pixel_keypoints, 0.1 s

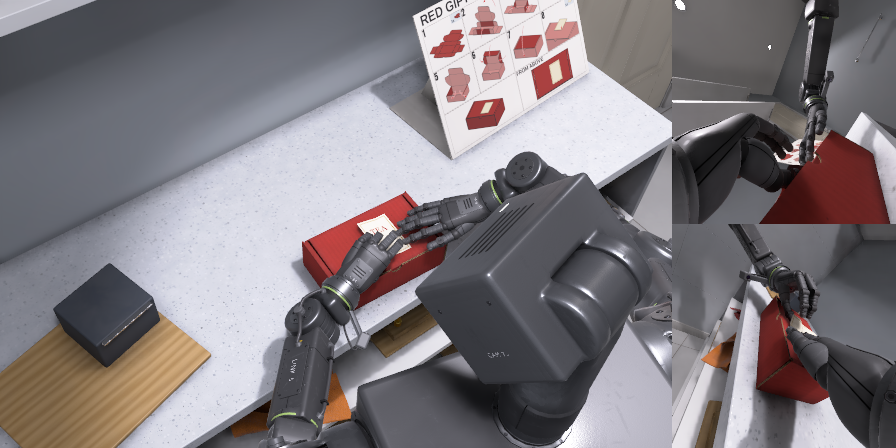R 193 37 1409, -24 62 75, -96 -4 -28, 25, tips 46 87 62, 23 121 81, 3 129 83, -15 123 81, -33 103 71. L 90 40 1333, 39 -36 85, -50 69 53, 22, tips 13 -21 105, 20 -56 105, 5 -55 106, -8 -34 55, -18 -32 50. Base. Camera 2021, 1 -61 -79

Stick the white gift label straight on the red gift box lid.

R629466501616530500595530502i500500499m501496503r500499502l500500500 L525579501543550503559521499t499510501i500500500m500500500r500500500l500500500
